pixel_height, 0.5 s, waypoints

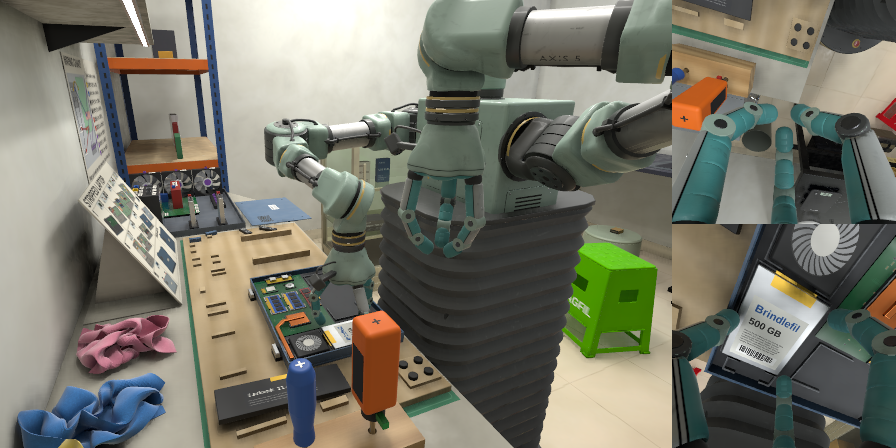R 24 420 641, 1 100 -2, -38 2 93, 90, tips 0 -53 147, 46 26 147, -45 26 147. L 133 190 467, 0 100 0, 39 0 92, 16, tips 0 16 147, 14 -8 147, -14 -8 147. Base. Camera 467, 0 33 94, 100 0 0

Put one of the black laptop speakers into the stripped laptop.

R348315053499501500499t500501500i500500500m500500500 L439241277501499500501t500500500i500500500m500500500 B500501500
